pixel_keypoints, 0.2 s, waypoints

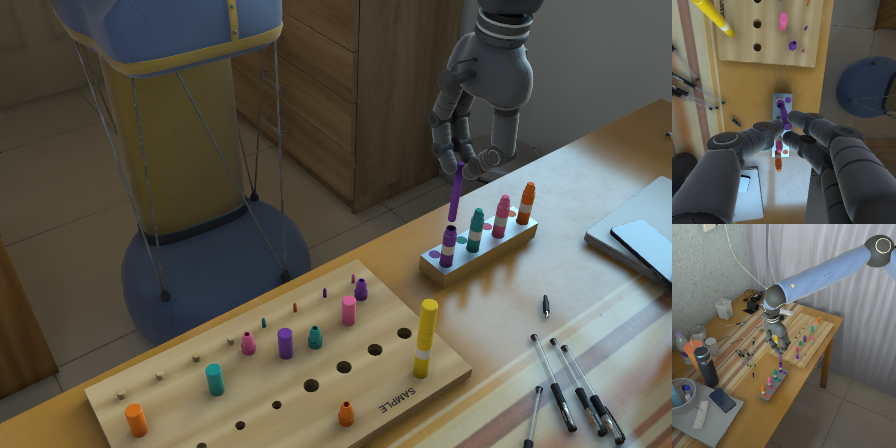R 172 -81 845, -7 73 68, -57 -59 57, 0, tips 0 -11 177, 15 13 179, -15 9 177. Base. Camera 686, 0 -77 -64

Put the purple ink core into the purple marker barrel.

R650293501t500502499i500495498m500500500 B500500500
